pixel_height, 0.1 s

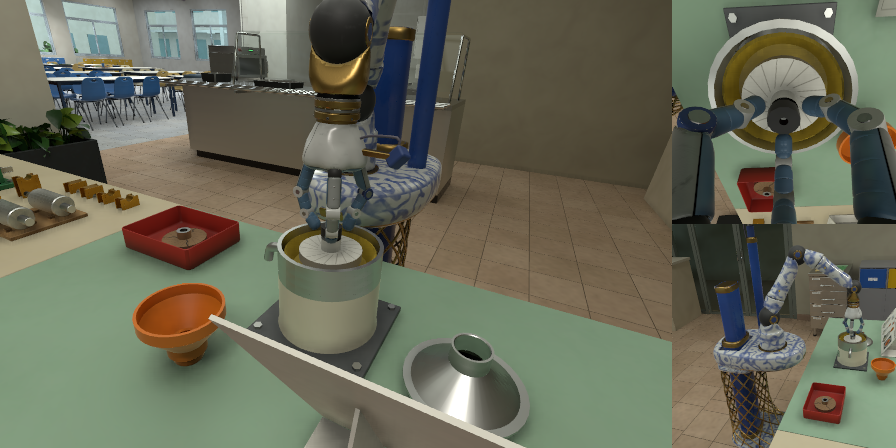R 3 219 471, -1 100 -1, -86 -1 -51, 40, tips 0 -28 147, 24 14 147, -24 14 146. Base. Camera 400, 2 42 91, 100 -4 0

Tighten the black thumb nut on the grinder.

R330224181501442500501t500500499i500500500m500500500 B500500500
